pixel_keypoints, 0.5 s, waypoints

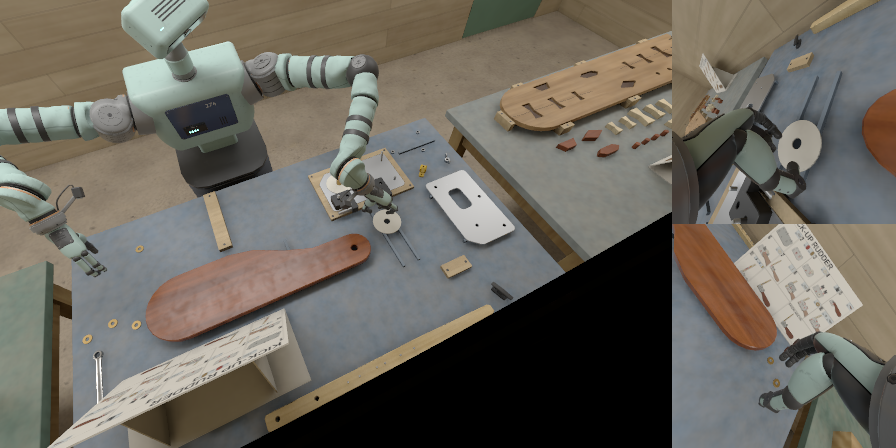R -591 89 773, 3 52 85, 59 68 -44, 51, tips 13 7 105, 18 71 106, 4 71 106. L 129 -32 943, 3 52 85, -99 -7 8, 25, tips 13 -13 90, 13 -65 91, 5 -36 59. Base. Camera 845, -3 -52 -85

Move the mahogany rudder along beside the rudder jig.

R224518500257536502266570498t500500500i500501500m500500500 L545446500529481501554485499t500521510i501472504m498475531 B500500500
